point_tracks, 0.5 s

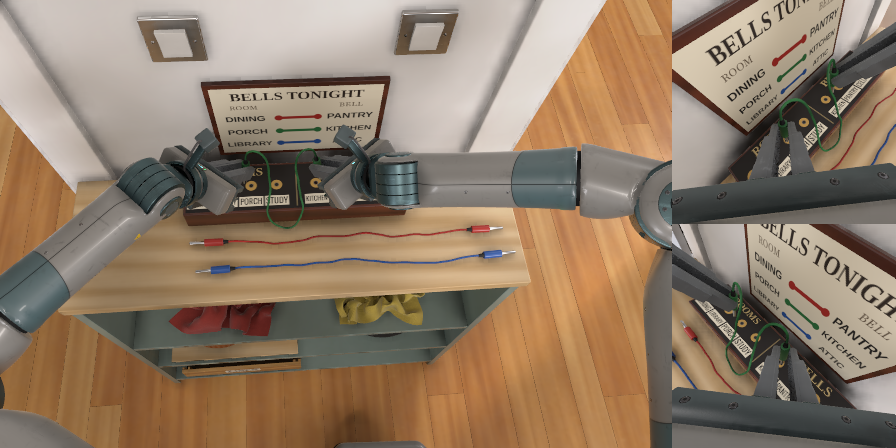R -27 -106 965, -46 -17 87, 73 -63 26, 14. L -172 -99 955, 32 -20 93, 82 55 -16, 14. Base. Camera 957, 4 -43 -90
0: (352.2, 171.3, 0.861)
1: (313.6, 171.2, 0.961)
2: (327.0, 160.3, 0.970)
10: (205.4, 177.0, 0.844)
11: (248.5, 173.8, 0.952)
12: (233.9, 164.1, 0.957)
base: (0.000, 0.000, 0.000)

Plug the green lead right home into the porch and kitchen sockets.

0: (353.2, 179.4, 0.881)
1: (314.2, 169.6, 0.975)
2: (322.6, 164.0, 0.982)
10: (206.1, 185.7, 0.862)
11: (247.7, 172.2, 0.966)
12: (238.8, 167.3, 0.970)
